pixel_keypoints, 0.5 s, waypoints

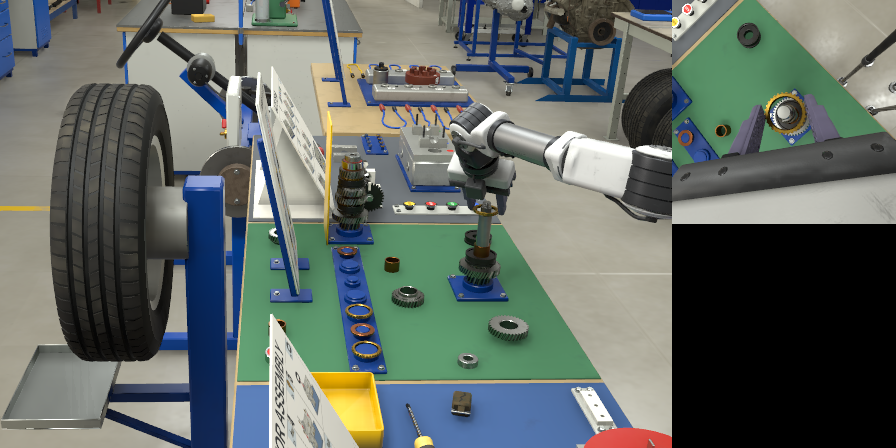R 283 -36 1596, 23 56 79, 89 20 -40, 48. Base. Camera 748, 4 -92 -38

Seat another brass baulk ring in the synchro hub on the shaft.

R639465518630516515660525518
